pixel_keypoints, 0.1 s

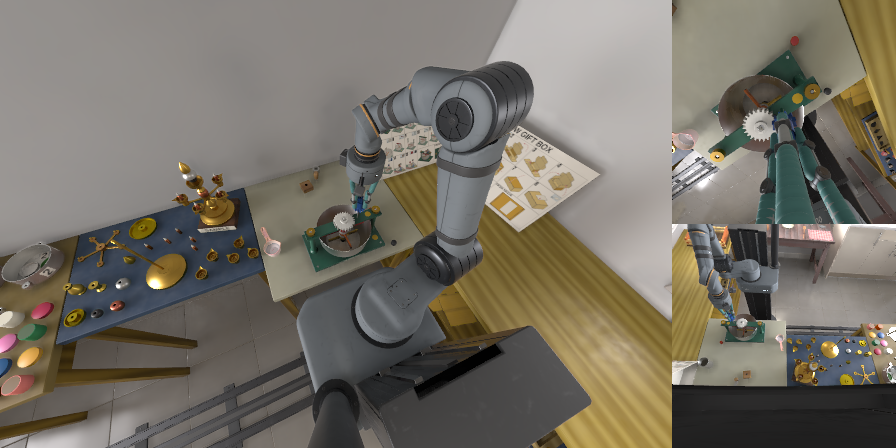R 79 -71 739, 0 53 85, 87 -42 26, 24. Base. Head -22 58. Camera 822, 0 -53 -85

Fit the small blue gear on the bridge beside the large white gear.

R526432516518472516526467512 B500500500 E501499
